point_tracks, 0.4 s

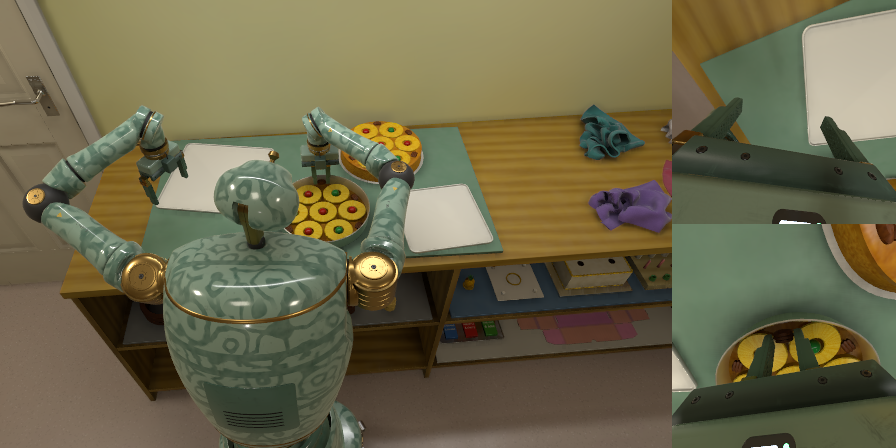R -45 -140 1495, 3 68 73, 100 -7 3, 28. L -461 -104 1325, 1 67 74, 48 -66 58, 110. Base. Camera 1078, -2 -67 -75
0: (318.4, 147.8, 1.407)
1: (312.8, 178.8, 1.495)
2: (328.2, 177.8, 1.496)
10: (156.0, 151.8, 1.236)
11: (184.1, 171.6, 1.363)
12: (152.0, 200.3, 1.287)
base: (0.000, 0.000, 0.000)

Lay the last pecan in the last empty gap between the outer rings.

0: (318.3, 151.3, 1.421)
1: (311.1, 181.8, 1.509)
2: (329.5, 180.6, 1.511)
10: (156.0, 151.8, 1.235)
11: (184.2, 171.6, 1.363)
12: (152.1, 200.3, 1.287)
